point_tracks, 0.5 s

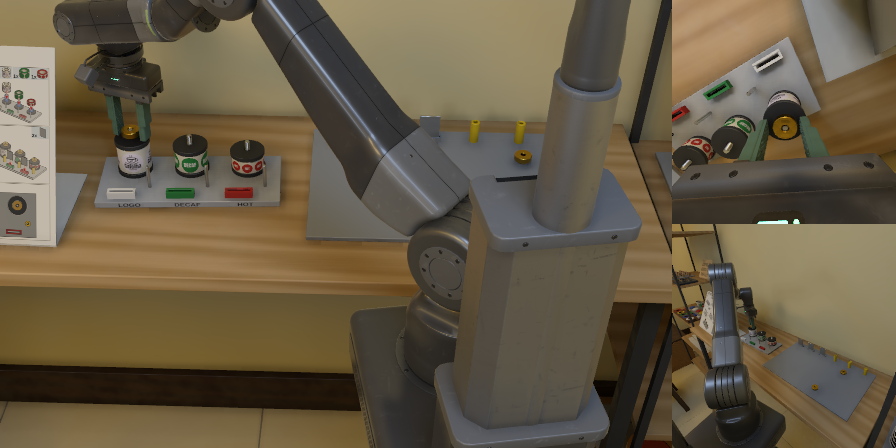R -336 -156 1608, -1 79 62, -93 -23 28, 39. Base. Camera 975, 1 -78 -62
0: (121.6, 63.4, 1.534)
1: (146.5, 132.0, 1.600)
2: (114.9, 124.4, 1.616)
base: (0.000, 0.000, 0.000)

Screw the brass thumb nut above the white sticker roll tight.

0: (121.7, 63.4, 1.534)
1: (136.4, 128.7, 1.607)
2: (124.3, 127.5, 1.610)
